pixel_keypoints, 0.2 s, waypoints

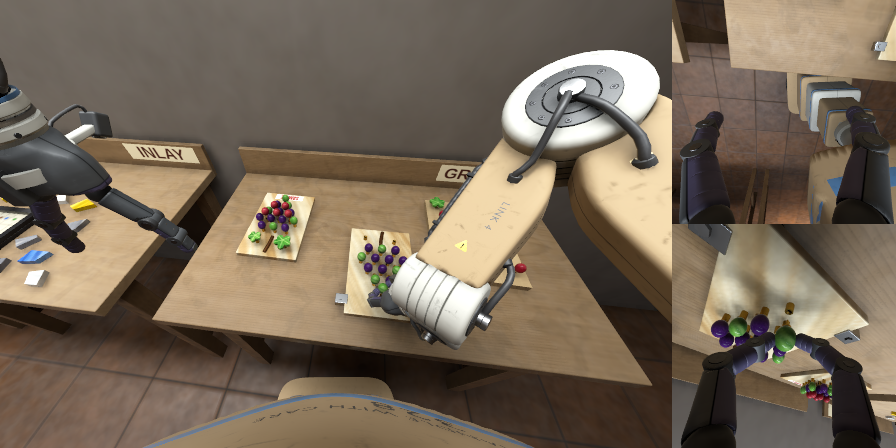R 112 149 520, -12 15 98, -87 47 -18, 17, tips 0 -16 145, 0 18 146. L -272 26 294, 0 67 75, 100 0 0, 126, tips 0 75 146, 0 -74 147. Base. Camera 557, 0 -67 -75

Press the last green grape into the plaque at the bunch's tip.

R570606499551591497543598502t500512495i500481493 L205411500349528500238529500 B500500500
